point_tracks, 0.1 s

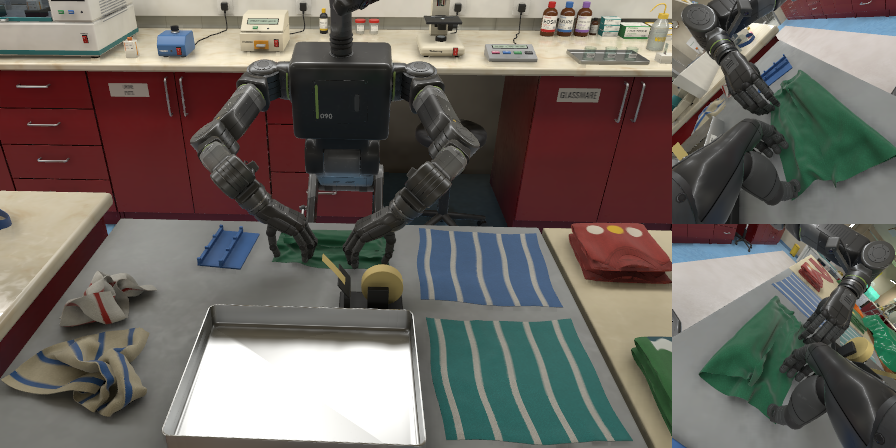R -100 62 1279, 4 86 51, 100 0 -6, 49, tips 15 15 125, 21 79 125, 4 79 125, -12 80 122, -28 82 109. L 76 76 1255, -3 86 50, 100 5 -3, 48, tips 15 -15 124, 21 -78 125, 4 -79 125, -12 -79 121, -28 -81 109. Base. Camera 1520, 0 -86 -51
0: (286.1, 203.7, 1.218)
1: (275.1, 250.6, 1.281)
2: (305.7, 250.6, 1.277)
3: (0.015, 0.015, 0.125)
4: (0.021, 0.079, 0.125)
5: (0.004, 0.079, 0.125)
6: (-0.012, 0.080, 0.122)
7: (-0.028, 0.082, 0.109)
10: (372.7, 210.0, 1.195)
11: (384.9, 258.4, 1.254)
12: (353.9, 256.8, 1.257)
13: (0.015, -0.015, 0.124)
14: (0.021, -0.078, 0.125)
15: (0.004, -0.079, 0.125)
16: (-0.012, -0.079, 0.121)
17: (-0.028, -0.081, 0.109)
base: (0.000, 0.000, 0.000)

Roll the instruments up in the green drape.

0: (286.0, 204.7, 1.219)
1: (274.9, 251.5, 1.282)
2: (305.6, 251.5, 1.278)
3: (0.015, 0.014, 0.125)
10: (372.8, 211.0, 1.196)
11: (385.0, 259.3, 1.255)
12: (354.0, 257.7, 1.258)
17: (-0.028, -0.082, 0.109)
